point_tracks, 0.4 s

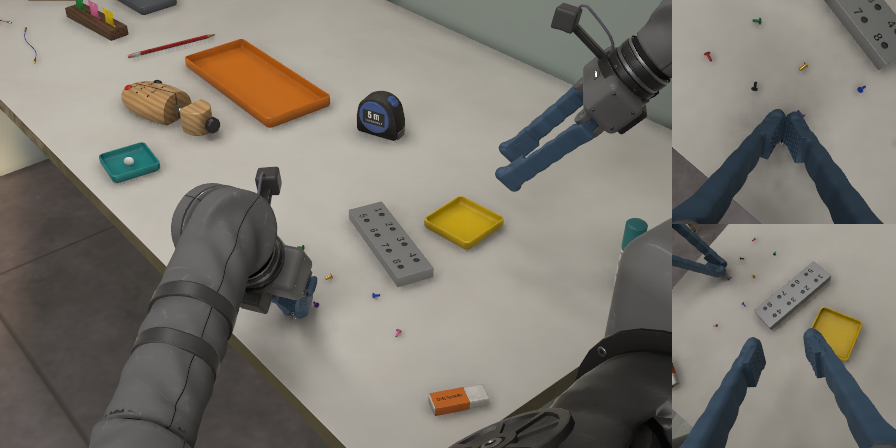R 208 -72 1036, -63 53 57, 21 -59 78, 40. L -48 93 1066, 23 35 91, 93 19 -31, 0. Camera 726, -3 -80 -59
0: (596.0, 99.0, 0.968)
1: (512.4, 175.6, 1.013)
2: (515.3, 148.0, 1.060)
10: (264.8, 270.4, 0.957)
11: (302.8, 302.5, 1.063)
12: (287.5, 298.8, 1.069)

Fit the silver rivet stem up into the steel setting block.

0: (595.9, 99.0, 0.968)
1: (512.3, 175.6, 1.013)
2: (515.2, 148.0, 1.060)
10: (266.1, 269.8, 0.959)
11: (309.2, 303.1, 1.063)
12: (283.2, 297.0, 1.074)
